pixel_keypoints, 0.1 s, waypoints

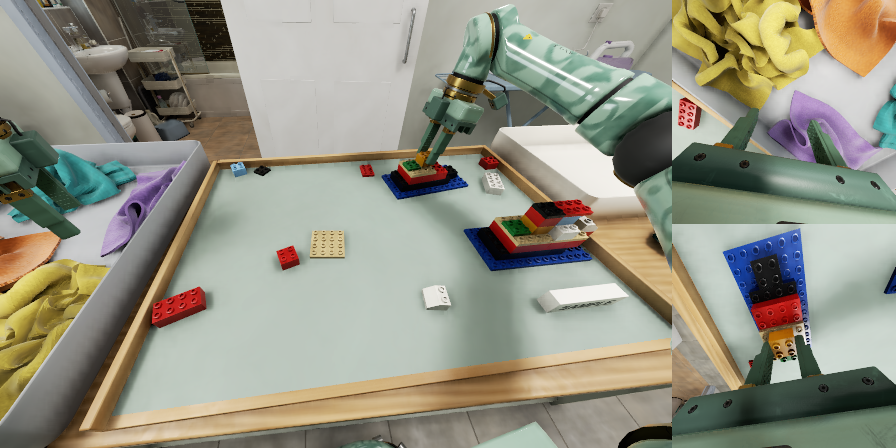R 210 -159 515, -22 72 66, 26 69 -67, 30. L -410 -14 340, 0 69 72, -62 -57 54, 69. Base. Head -14 46. Camera 351, 0 -69 -72

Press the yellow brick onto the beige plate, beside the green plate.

R620314503585391497594404510 L143369500 B500500500
